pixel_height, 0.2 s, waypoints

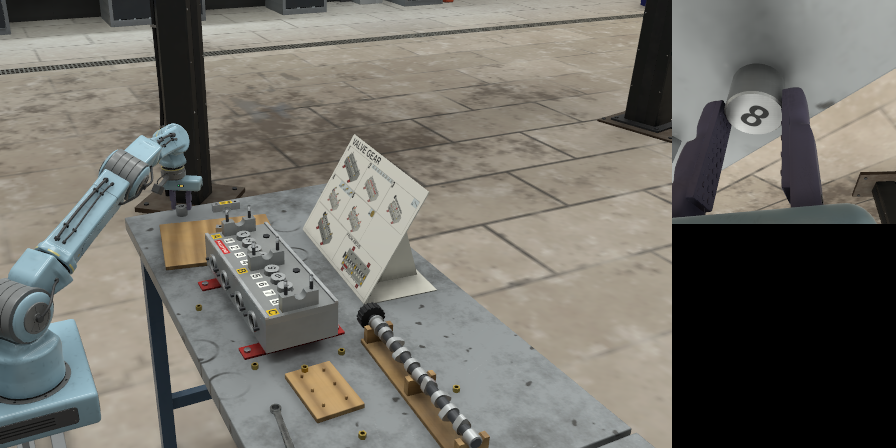R -448 892 1960, 0 100 -1, -100 0 7, 32. Base. Camera 922, 1 43 90, 100 -1 0

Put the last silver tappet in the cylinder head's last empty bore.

R175203033500499500468 B500500500
